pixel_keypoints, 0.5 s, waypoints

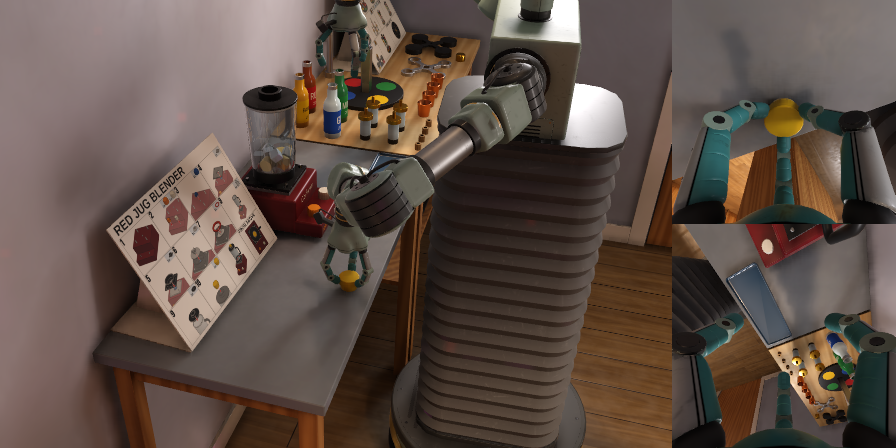R 25 -394 1895, -1 83 56, -31 -53 79, 101, tips 0 -58 147, 51 29 146, -51 29 147. L 29 114 1711, 0 83 56, 23 -54 81, 39, tips 0 27 146, 24 -14 146, -24 -14 146. Base. Camera 1084, 0 -83 -56

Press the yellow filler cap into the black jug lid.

R513200510520283511506258508t500500500i500500500m500500500 L512509500514567497509585504t500475488i469518481m531518481 B500500500
